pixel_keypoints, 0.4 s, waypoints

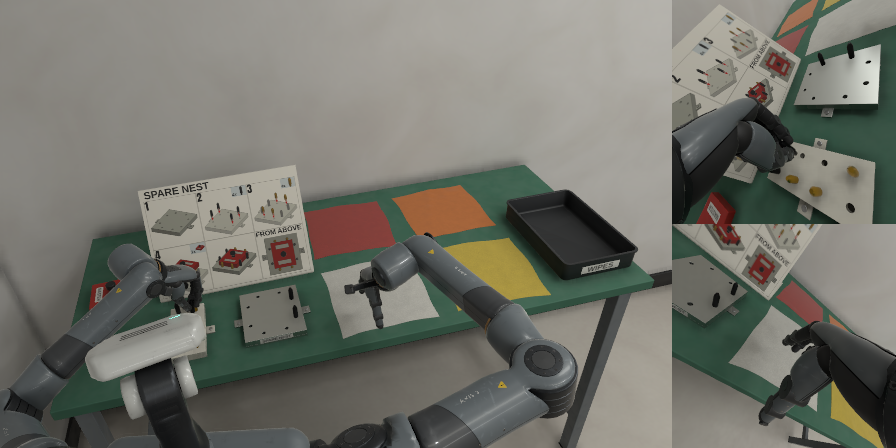R 86 187 1218, 6 82 57, -19 -56 81, 96, tips 17 -13 122, 29 106 123, 6 107 125, -18 107 121. L -354 195 1285, 5 82 57, -52 51 -68, 1, tips 17 -37 123, 24 -57 125, 6 -52 124, -13 -42 57. Base. Camera 1778, -6 -82 -58

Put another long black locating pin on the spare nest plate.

R535559500542645500530594500 L347545489356605491360600487t502486494i499512496m500505497r500499499 B500500500
